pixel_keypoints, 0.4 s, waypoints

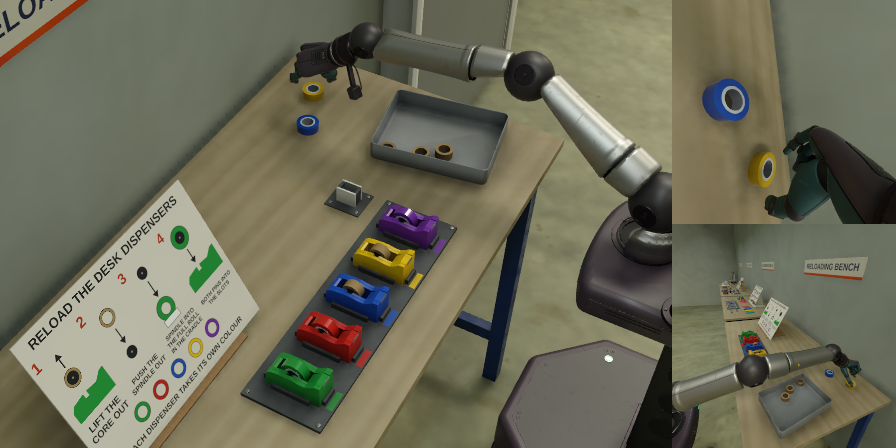R -53 -331 2276, -3 17 99, -100 3 -3, 42, tips 14 8 124, 15 86 125, 7 44 74, -10 40 66, -22 39 59. Base. Camera 1440, 0 -70 -72

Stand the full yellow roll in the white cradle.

R476261500490286500460287500t500500500i500500500m500500500r500500499l501500500 B500500500
